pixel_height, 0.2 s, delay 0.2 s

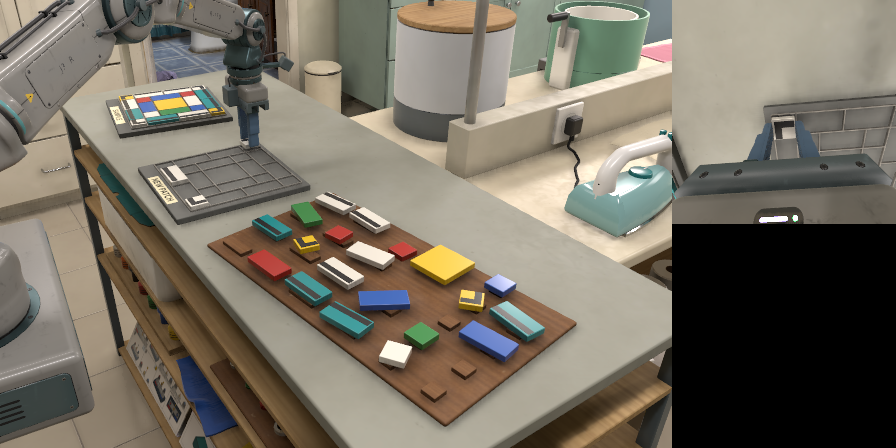R -180 523 1248, 0 100 0, 50 0 -86, 31. Base. Camera 561, 0 51 86, 100 0 0

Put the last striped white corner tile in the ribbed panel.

R250138031496500507469 B500500500
